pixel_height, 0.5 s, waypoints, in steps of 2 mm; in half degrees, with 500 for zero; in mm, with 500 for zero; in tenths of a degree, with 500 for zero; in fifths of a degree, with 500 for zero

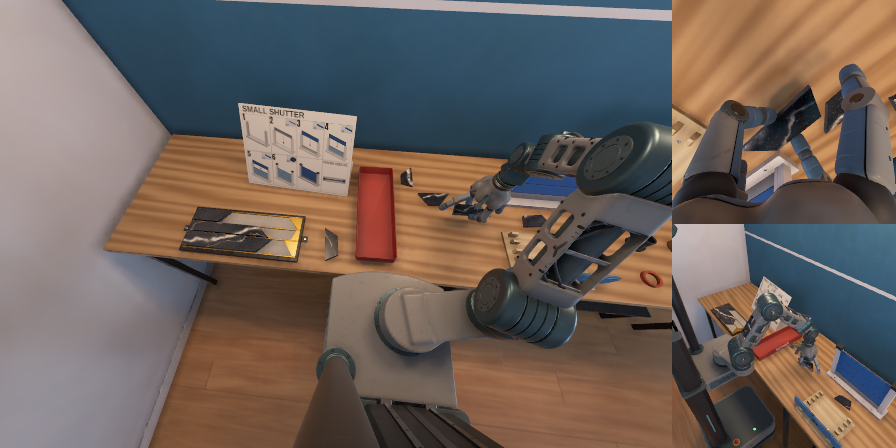R 475 680 405, -1 100 5, 6 -5 100, 34, tips 0 -27 157, 98 0 155, 0 27 157, -98 0 155. Base. Head 6 63. Camera 1533, 0 89 45, 100 0 0

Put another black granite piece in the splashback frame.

R433194445536431500486t500508497i500500500m500488495r500500500 B500500500 E499500
